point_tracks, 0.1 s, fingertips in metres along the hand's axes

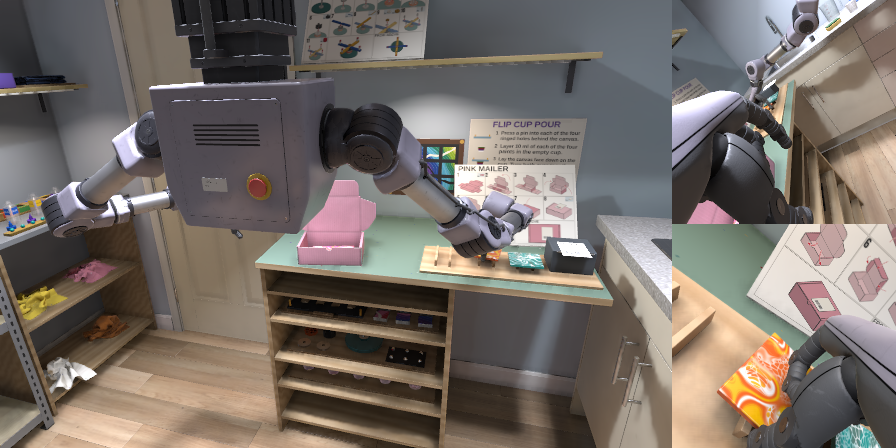R 487 94 1349, 4 93 36, 30 -35 89, 49, tips 20 8 125, 20 32 78, 5 112 125, -11 40 66, -27 38 59. L -248 19 1201, 38 88 30, -92 33 20, 40, tips 15 -9 124, 24 -84 126, 5 -44 74, -11 -40 66, -27 -37 60. Base. Camera 1448, -4 -93 -36
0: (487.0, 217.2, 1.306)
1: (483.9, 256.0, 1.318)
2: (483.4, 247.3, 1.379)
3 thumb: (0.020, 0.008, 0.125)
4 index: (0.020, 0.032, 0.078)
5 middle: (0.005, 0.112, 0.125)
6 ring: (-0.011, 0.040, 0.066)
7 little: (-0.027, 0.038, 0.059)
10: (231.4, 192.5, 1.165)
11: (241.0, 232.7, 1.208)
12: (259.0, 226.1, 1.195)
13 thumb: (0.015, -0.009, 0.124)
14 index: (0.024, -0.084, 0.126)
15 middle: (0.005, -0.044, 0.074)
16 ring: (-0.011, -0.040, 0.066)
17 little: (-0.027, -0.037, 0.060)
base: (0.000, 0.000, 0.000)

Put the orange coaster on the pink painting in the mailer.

0: (486.7, 209.8, 1.298)
1: (483.6, 248.0, 1.317)
2: (483.1, 241.3, 1.365)
3 thumb: (0.021, 0.025, 0.124)
5 middle: (0.005, 0.097, 0.127)
6 ring: (-0.012, 0.040, 0.065)
10: (231.5, 192.5, 1.165)
11: (241.1, 232.7, 1.208)
12: (259.1, 226.1, 1.195)
13 thumb: (0.015, -0.010, 0.124)
